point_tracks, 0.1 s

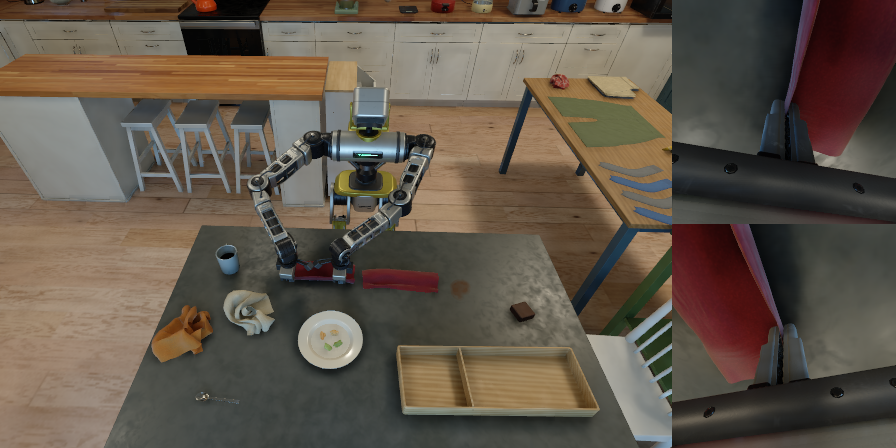R -171 209 1528, 2 60 80, -11 79 -60, 2. L 19 215 1519, 2 61 79, 11 -79 60, 2. Base. Camera 1210, -1 -73 -68
0: (287.3, 260.5, 1.432)
1: (291.4, 274.3, 1.535)
2: (290.4, 279.3, 1.522)
10: (339.6, 262.2, 1.424)
11: (340.2, 276.2, 1.525)
12: (339.6, 281.2, 1.512)
base: (0.000, 0.000, 0.000)

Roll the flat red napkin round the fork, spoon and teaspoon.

0: (287.3, 260.5, 1.432)
1: (291.4, 274.6, 1.534)
2: (290.2, 280.0, 1.519)
10: (339.5, 262.3, 1.423)
11: (340.0, 277.0, 1.523)
12: (339.5, 281.5, 1.511)
